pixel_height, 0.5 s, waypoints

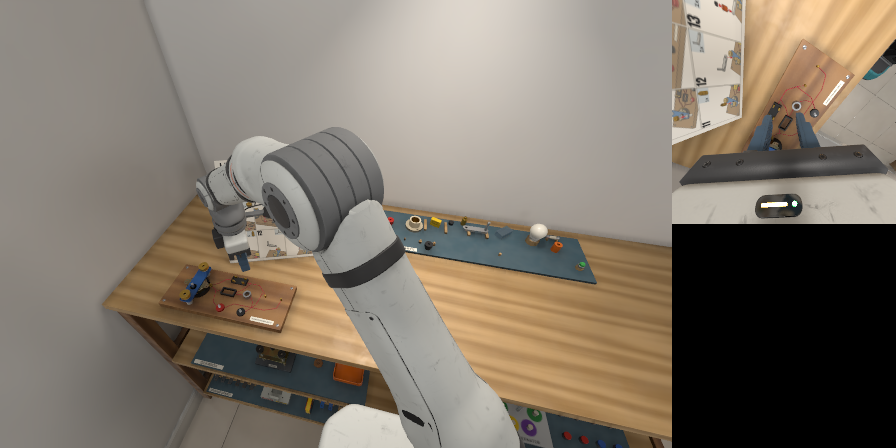R -230 597 470, -1 100 0, 38 1 -93, 33. Base. Camera 730, 0 71 71, 100 0 0

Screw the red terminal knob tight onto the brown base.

R319238139500452500500
